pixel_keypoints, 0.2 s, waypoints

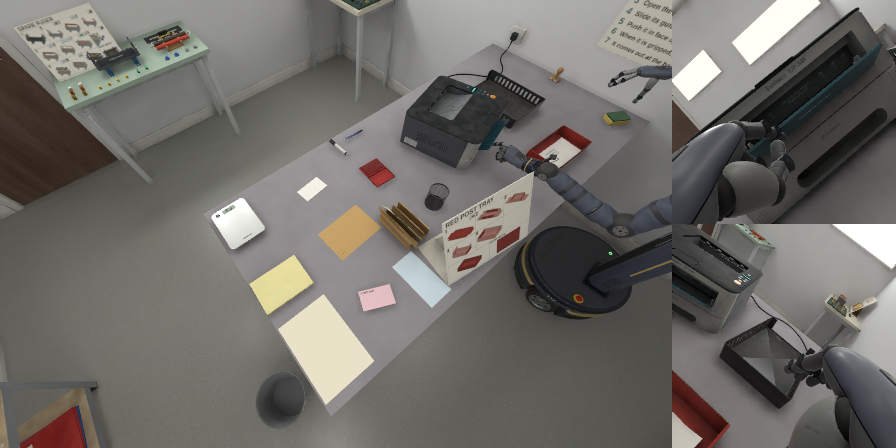R 1209 -555 1177, -22 40 89, -76 -65 10, 96, tips 15 -13 123, 21 105 125, 4 106 125, -13 106 122, -28 104 102. L 742 -306 1291, -32 -1 95, 52 83 19, 0, tips 32 -78 95, 29 -109 122, 5 -40 64, -10 -38 59, -22 -37 54. Base. Camera 1084, -4 -49 -87

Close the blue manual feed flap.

R820264500t500500500i500501500m500500500r500500500l500500500 L683385489t500500500i500499499m500499500r500500501l501500500 B500500500
